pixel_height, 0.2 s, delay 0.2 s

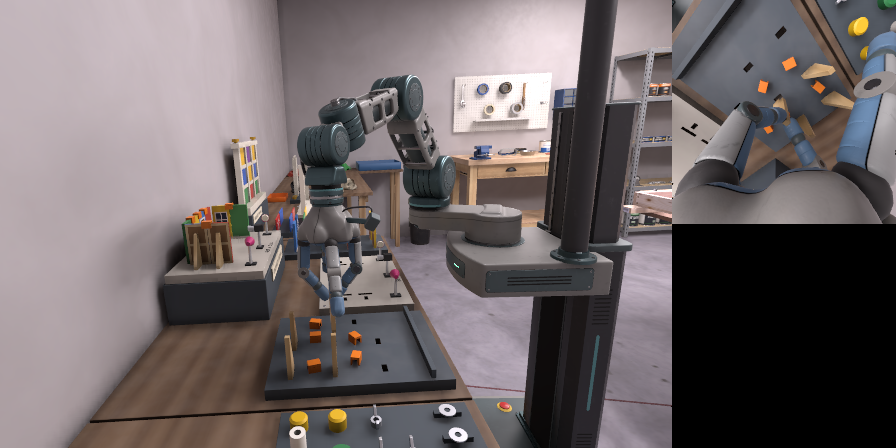R -21 289 646, 1 100 -9, -100 0 -9, 1, tips 0 -8 156, 119 0 142, 0 12 157, -119 0 142. Base. Camera 402, -1 24 97, 100 5 0

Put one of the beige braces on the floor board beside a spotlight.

R335268145500446499499t500524482i489500508m500463470r511500508 B500500500
